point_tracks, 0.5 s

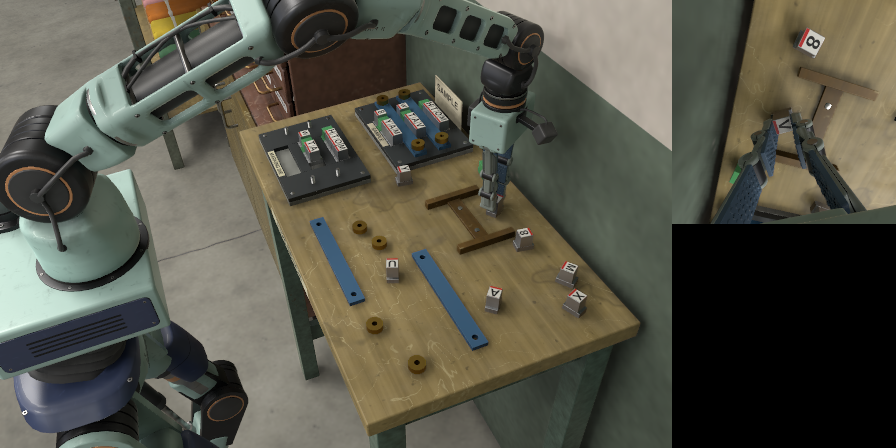R 266 -51 1086, 8 73 68, -62 57 -54, 20. Base. Camera 1622, -9 -73 -68
0: (499.2, 134.3, 1.004)
1: (498.4, 186.4, 1.097)
2: (486.9, 199.3, 1.075)
base: (0.000, 0.000, 0.000)

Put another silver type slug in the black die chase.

0: (498.2, 111.4, 0.978)
1: (497.4, 167.7, 1.068)
2: (485.9, 178.6, 1.051)
